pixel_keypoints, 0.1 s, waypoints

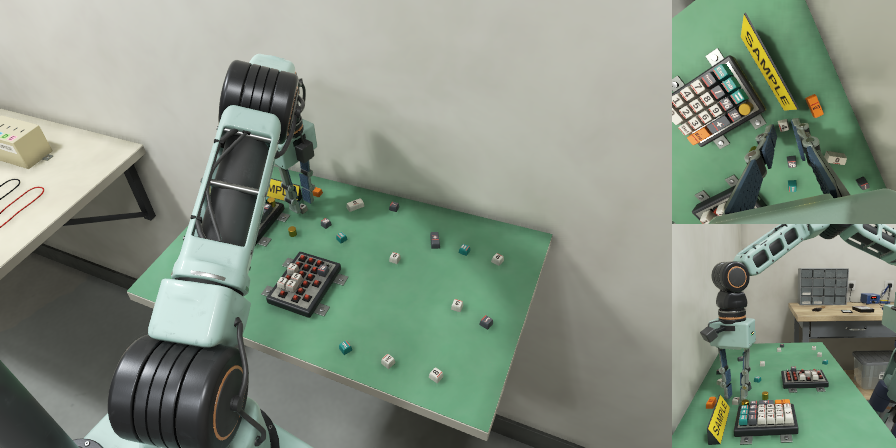R -77 -56 1254, 10 72 69, 66 -57 49, 29. Base. Camera 847, -10 -72 -69

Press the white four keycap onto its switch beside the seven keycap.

R456398502456471503472453502 B500500499
